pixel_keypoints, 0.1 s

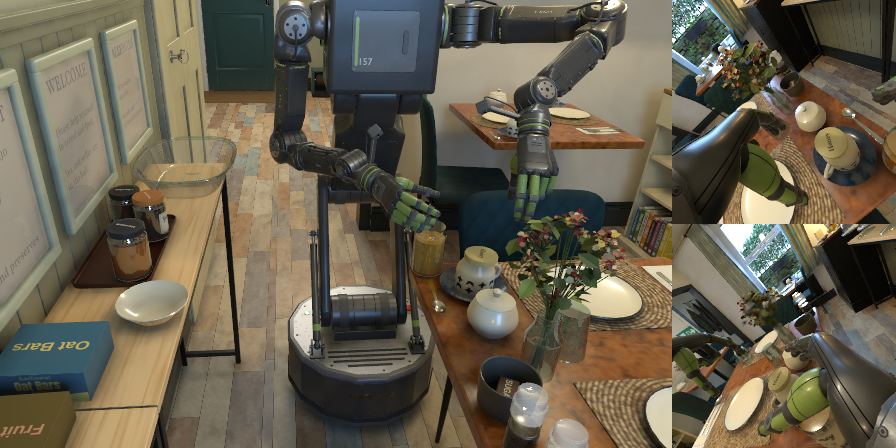R 208 -42 1083, 95 32 -5, -19 42 -89, 96, tips 15 -12 123, 21 106 124, 4 106 125, -13 107 122, -28 103 103. L 362 -40 1023, -7 90 43, 11 -42 90, 90, tips 15 6 124, 24 -99 125, 7 -100 126, -10 -40 66, -22 -39 59. Camera 1365, 2 -89 -45

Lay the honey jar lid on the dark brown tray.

R547419478599438488600468485t500500500i500499500m500500500r500500500l500502500 L711359499690431501703463496t500500500i500500500m500500500r500500499l500500500
